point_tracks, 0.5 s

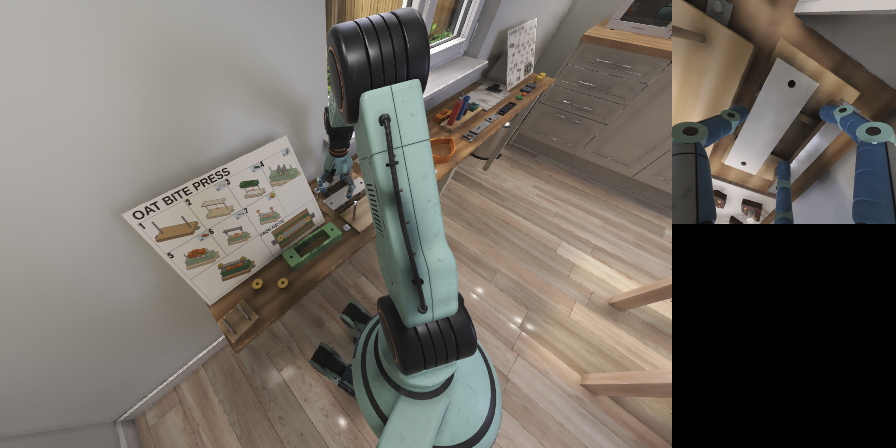R 8 -134 809, 0 58 81, -68 -59 43, 91, tips 0 -54 147, 46 26 147, -46 26 147. Base. Camera 628, 0 -59 -81
0: (337.4, 158.8, 0.711)
1: (348.0, 194.2, 0.785)
2: (326.9, 178.2, 0.832)
3: (0.000, -0.054, 0.147)
4: (0.046, 0.026, 0.147)
5: (-0.046, 0.026, 0.147)
base: (0.000, 0.000, 0.000)

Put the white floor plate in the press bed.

0: (339.0, 164.8, 0.728)
1: (349.2, 199.1, 0.801)
2: (328.5, 183.1, 0.849)
4: (0.047, 0.027, 0.147)
5: (-0.047, 0.027, 0.147)
